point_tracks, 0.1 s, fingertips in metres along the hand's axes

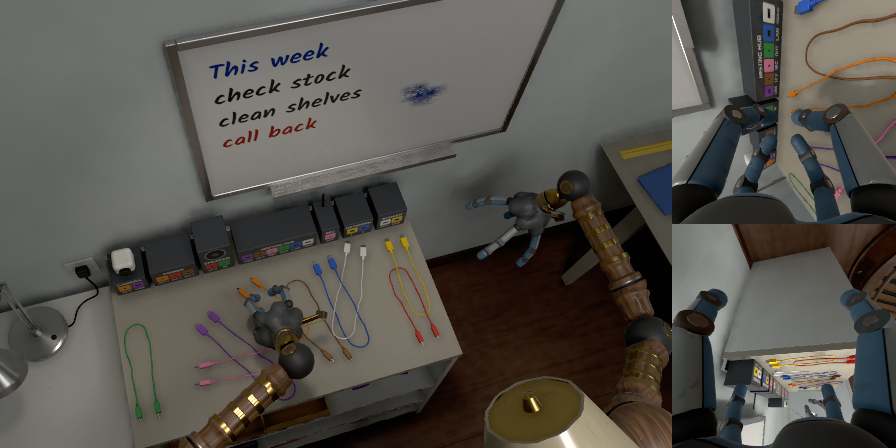R 461 29 1891, -53 45 72, -51 50 -70, 195, tips 0 -110 179, 109 0 179, 0 109 179, -109 0 179. L -182 208 1727, -33 -36 87, 80 39 46, 37, tips 0 28 179, 28 0 179, 0 -28 179, -29 0 179. Base. Camera 1755, 4 -47 -88
0: (526.0, 213.7, 1.805)
1: (507.3, 214.4, 1.966)
2: (481.9, 253.0, 1.816)
3 thumb: (0.000, -0.110, 0.179)
4 index: (0.109, 0.000, 0.179)
5 middle: (0.000, 0.109, 0.179)
6 ring: (-0.109, 0.000, 0.179)
10: (277.3, 324.5, 1.622)
11: (274.9, 305.7, 1.740)
12: (256.6, 298.4, 1.714)
13 thumb: (0.000, 0.028, 0.179)
14 index: (0.028, 0.000, 0.179)
15 middle: (0.000, -0.028, 0.179)
16 ring: (-0.029, 0.000, 0.179)
base: (0.000, 0.000, 0.000)

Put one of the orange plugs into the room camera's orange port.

0: (526.0, 213.7, 1.807)
1: (507.2, 214.4, 1.968)
2: (481.9, 252.9, 1.817)
10: (282.6, 315.2, 1.644)
11: (274.9, 298.0, 1.760)
12: (257.7, 293.4, 1.732)
13 thumb: (0.000, 0.026, 0.178)
14 index: (0.024, 0.000, 0.177)
15 middle: (0.000, -0.024, 0.177)
16 ring: (-0.025, 0.000, 0.177)
